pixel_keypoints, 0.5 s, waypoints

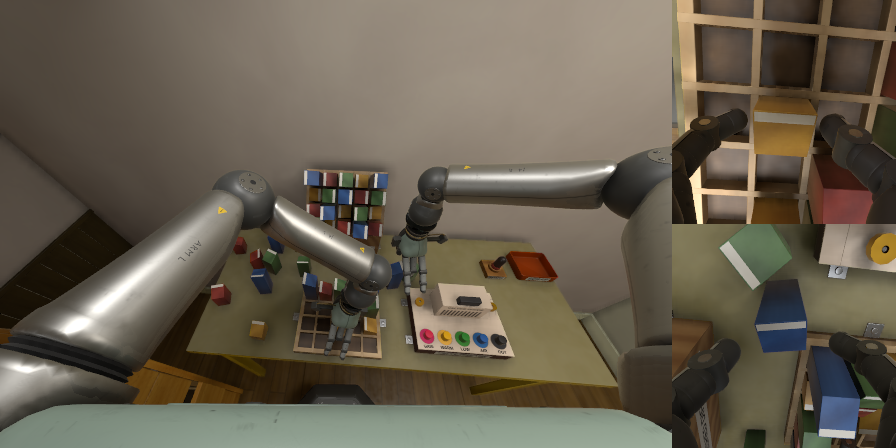R 214 120 713, 0 66 75, 12 75 -65, 60, tips 0 -39 145, 23 102 129, 0 38 146, -23 103 129. L 2 299 687, -23 63 74, 6 -75 66, 49, tips 0 34 145, 23 -85 141, 0 -33 146, -23 -91 139. Base. Camera 769, 0 -66 -75

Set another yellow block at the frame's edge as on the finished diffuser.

R575521500562537504571573495t500499500i500500500m500500500r500500500 L494614461485619469489661455t500506500i500483489m500494500r500490492 B500500500
